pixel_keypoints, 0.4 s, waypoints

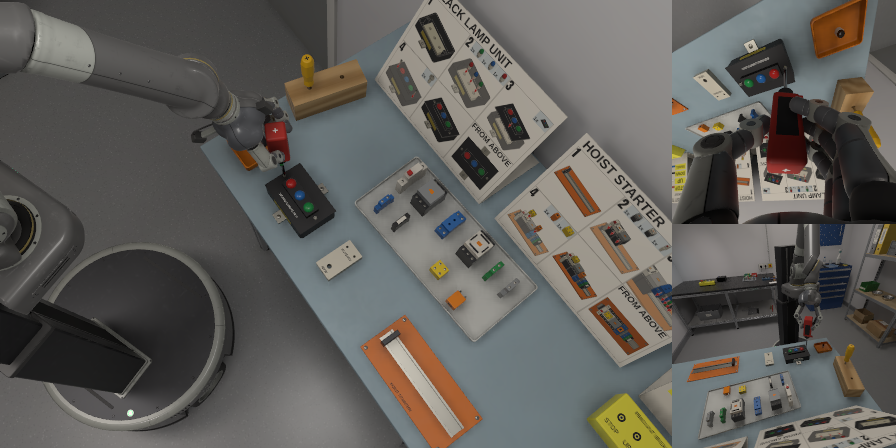R -127 -166 1190, 39 21 90, -19 -93 30, 36, tips 0 -28 175, 30 16 175, 0 31 179, -30 28 178. Camera 1287, 0 -33 -94

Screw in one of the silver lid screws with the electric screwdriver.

R407349506440395507437367503t500517494i500500500m500481494r500488497
